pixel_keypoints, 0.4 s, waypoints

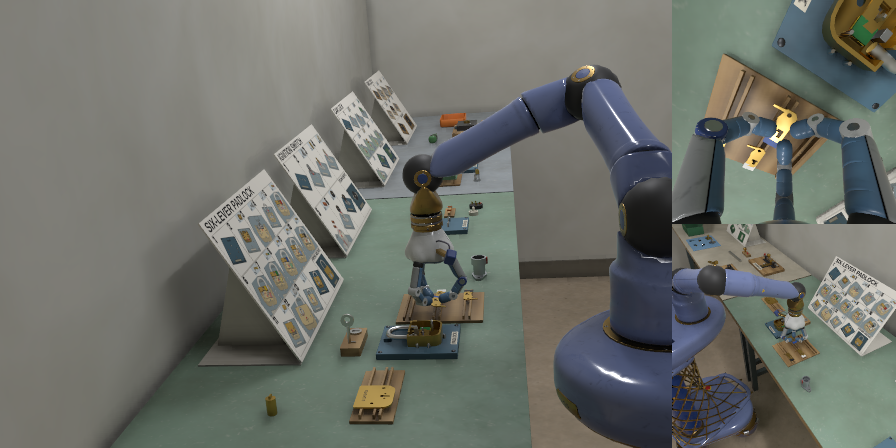R 187 150 1591, 11 96 26, -98 6 21, 17, tips 0 -18 133, 13 9 131, -14 9 131. Base. Camera 617, -10 -96 -27

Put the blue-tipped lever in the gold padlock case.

R583525477600615477583617477t500502499i499499500m501499500 B500500500
